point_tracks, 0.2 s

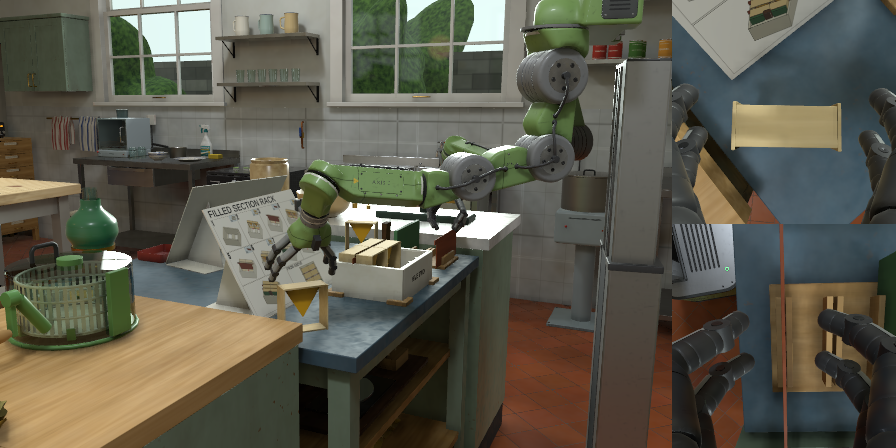R 350 7 2099, -15 98 -13, -90 -8 43, 50, tips 18 -33 147, 18 33 147, -18 33 147, -18 -33 147. L -81 100 1496, -21 73 65, 92 -7 39, 125, tips 18 71 147, 18 -71 146, -18 -71 147, -18 71 146. Base. Camera 520, 0 -98 -18
0: (449.3, 188.5, 2.115)
1: (455.2, 226.0, 2.084)
2: (434.0, 224.2, 2.114)
3: (0.018, -0.033, 0.147)
4: (0.018, 0.033, 0.147)
5: (-0.018, 0.033, 0.147)
6: (-0.018, -0.033, 0.147)
10: (309.5, 228.6, 1.418)
11: (329.0, 263.8, 1.524)
12: (268.9, 270.1, 1.468)
13: (0.018, 0.071, 0.147)
14: (0.018, -0.071, 0.146)
15: (-0.018, -0.071, 0.147)
16: (-0.018, 0.071, 0.146)
base: (0.000, 0.000, 0.000)

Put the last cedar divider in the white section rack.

0: (449.1, 194.8, 2.119)
1: (454.8, 232.3, 2.087)
2: (433.8, 230.4, 2.118)
